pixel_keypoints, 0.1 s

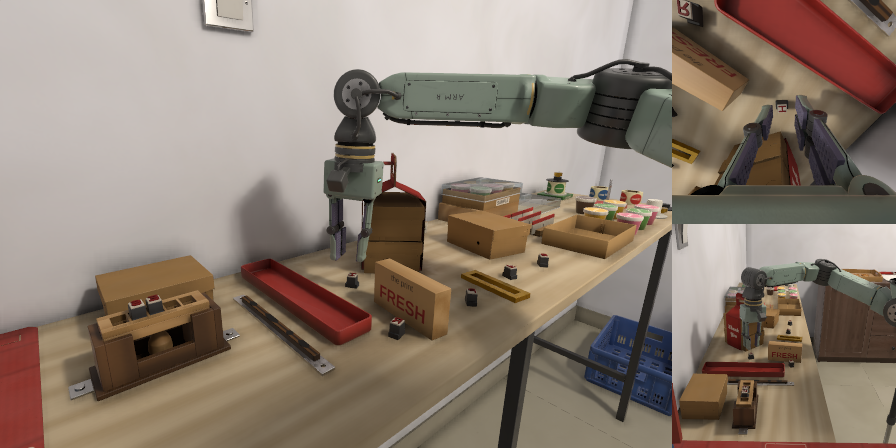R 23 41 640, -4 96 29, -93 -14 35, 29. Camera 291, 0 -96 -27

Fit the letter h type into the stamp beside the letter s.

R514446518528551514502546514
